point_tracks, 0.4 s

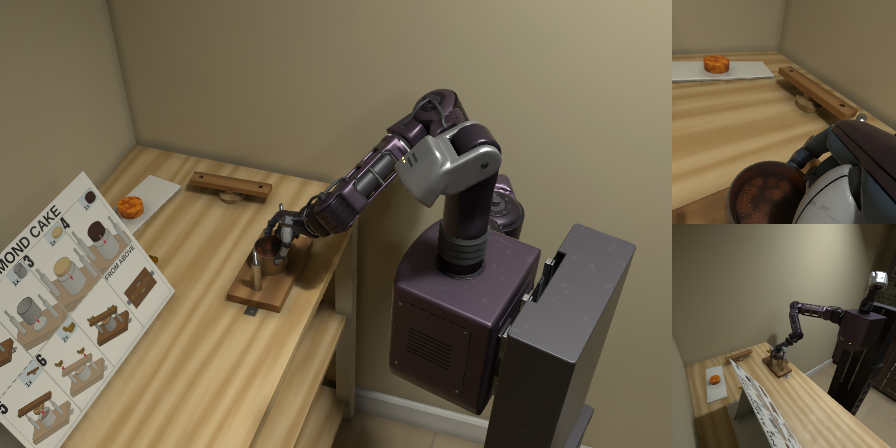R -126 47 1605, -47 75 46, -33 -64 70, 40, tips 13 4 105, 13 77 105, 5 37 53, -8 36 47, -18 35 43. Base. Camera 2042, -1 -74 -67
0: (298.7, 200.5, 1.550)
1: (275.7, 257.0, 1.584)
2: (267.2, 237.1, 1.626)
3: (0.013, 0.004, 0.105)
4: (0.013, 0.077, 0.105)
5: (0.005, 0.037, 0.053)
6: (-0.008, 0.036, 0.047)
7: (-0.018, 0.035, 0.043)
base: (0.000, 0.000, 0.000)

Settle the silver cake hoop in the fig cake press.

0: (298.5, 200.7, 1.550)
1: (274.1, 254.3, 1.591)
2: (267.6, 239.0, 1.622)
3: (0.014, 0.011, 0.105)
4: (0.013, 0.066, 0.105)
7: (-0.018, 0.034, 0.043)
